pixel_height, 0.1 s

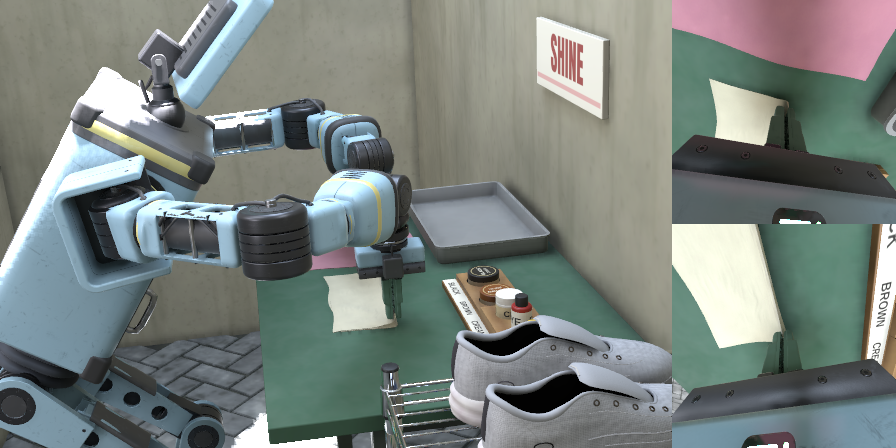R 45 666 1444, 1 100 1, 100 -1 9, 2. L 26 665 1669, -1 100 0, 100 1 9, 2. Base. Camera 694, -3 33 94, 100 8 0

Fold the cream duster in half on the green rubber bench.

R397311026499500499498 L379261027501500499498
